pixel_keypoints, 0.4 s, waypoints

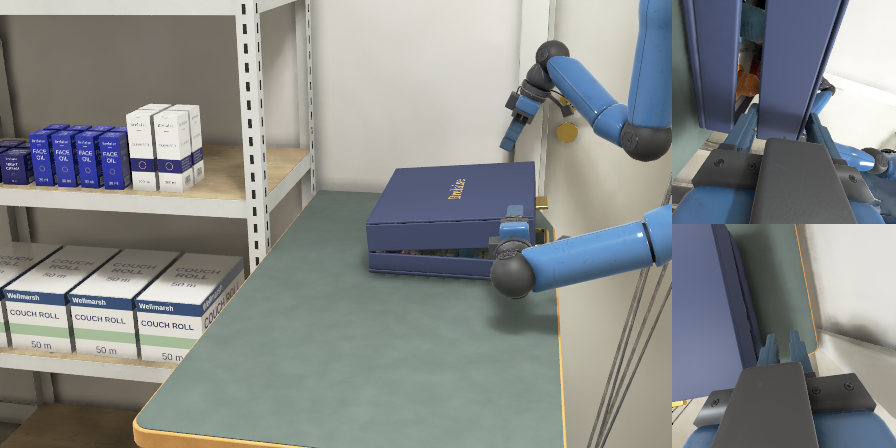R 404 -190 2022, -37 83 41, 26 -32 91, 20. L 339 10 1611, 22 -33 92, -11 -94 -31, 67. Base. Camera 661, -2 -94 -33

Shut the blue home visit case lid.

R693311500669382500670376500 L677547496678481497679542496 B500500500
